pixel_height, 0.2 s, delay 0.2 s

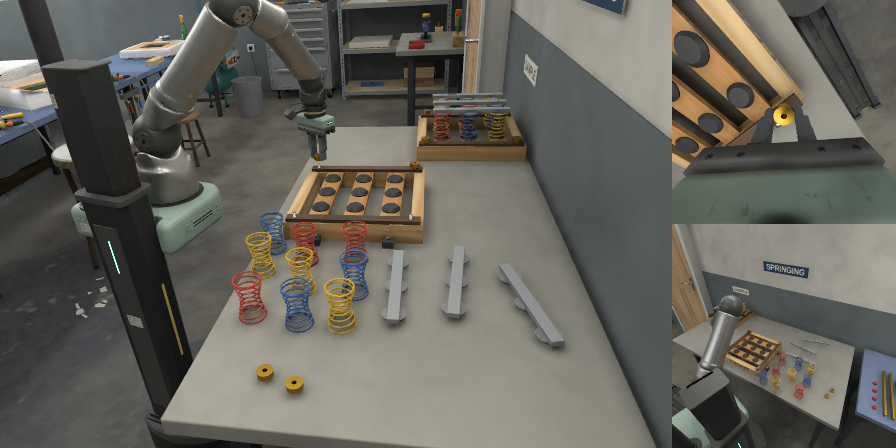R -86 524 1386, 0 100 0, -72 0 70, 29. Base. Camera 628, -3 48 88, 100 6 0

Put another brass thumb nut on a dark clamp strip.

R317155096501488500471 B500500500
